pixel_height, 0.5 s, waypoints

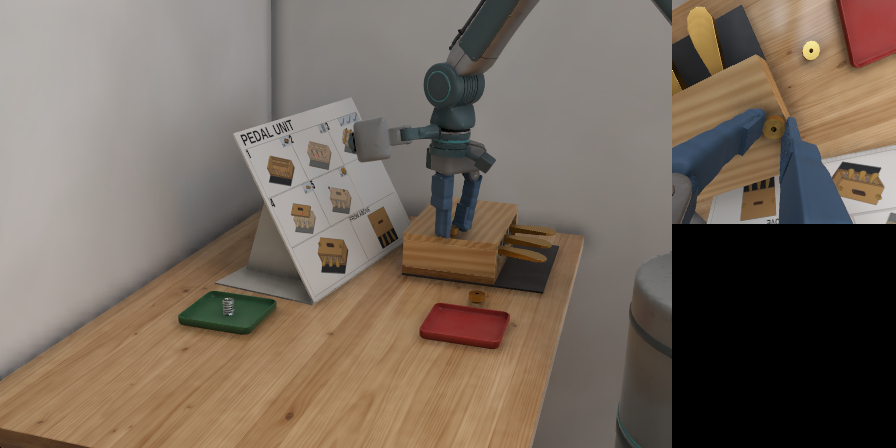R 195 467 1484, 0 100 2, -86 0 -51, 24. Base. Camera 561, 1 30 95, 100 -2 0

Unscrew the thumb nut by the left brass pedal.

R452229095499363498496 B500500500
